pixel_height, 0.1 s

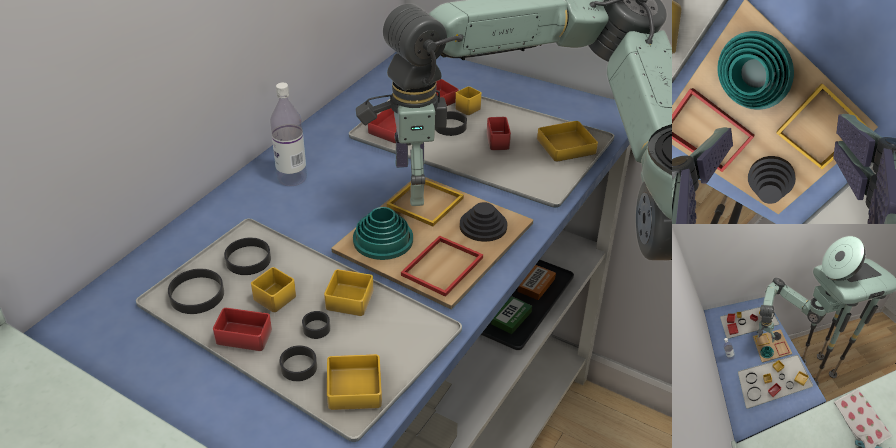R 76 781 1083, -1 100 0, -4 0 100, 93. Base. Camera 883, -4 62 78, 100 6 0

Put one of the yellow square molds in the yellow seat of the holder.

R439166100500497499500 B500500500
